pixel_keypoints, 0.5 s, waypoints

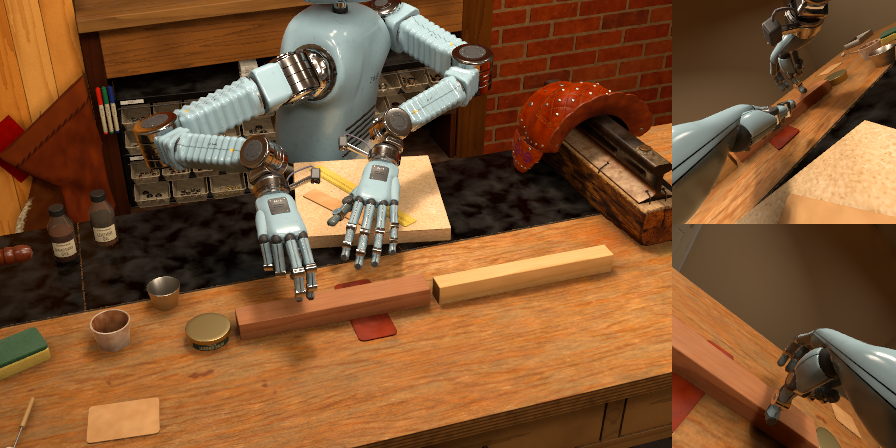R -64 100 1566, 8 93 35, 23 33 -92, 74, tips 16 43 128, 26 134 128, 7 134 128, -10 63 72, -20 61 63. L 46 32 1753, -14 90 41, 14 -39 91, 40, tips 70 -127 75, 34 -178 117, 6 -190 124, -22 -179 119, -50 -152 102. Camera 1927, -3 -84 -54

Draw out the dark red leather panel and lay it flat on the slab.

R459527514459604515471638513t500500500i500500500m500500500r500500500l501500500 L532438500t500500500i500500500r500500500l501501501
